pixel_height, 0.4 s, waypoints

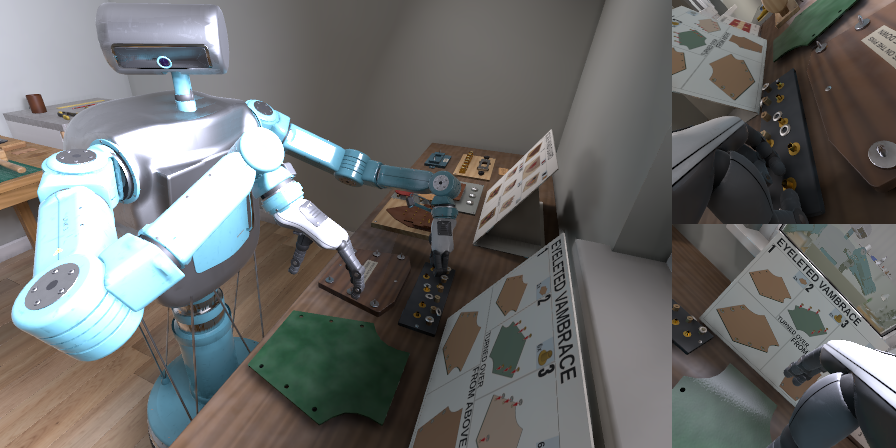R -15 366 473, 0 100 -1, 90 -1 -43, 96, tips 15 -12 123, 21 106 124, 4 106 125. L 263 561 757, 0 100 0, 8 0 100, 9, tips 17 -30 106, 18 -65 108, 6 -43 74. Base. Camera 569, 1 49 87, 100 -1 0

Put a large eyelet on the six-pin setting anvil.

R324276203t500500500 L434269010499500499495t501496499i501506499m500500500 B500500500
